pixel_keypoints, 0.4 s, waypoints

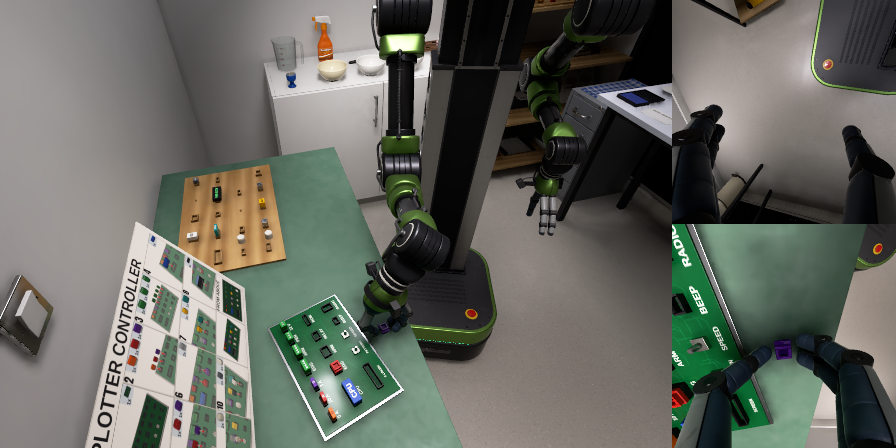R 104 219 816, 7 71 70, 91 -33 24, 27, tips 0 -22 145, 12 22 147, -12 21 147. L 604 -10 1139, -1 92 38, 15 -37 92, 126, tips 0 75 145, 12 -74 147, -12 -74 147. Base. Camera 1594, -4 -72 -69

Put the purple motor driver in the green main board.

R548602500540655502554647498t500508500i500492500m500493500 L708436500691481500708508500 B500500500
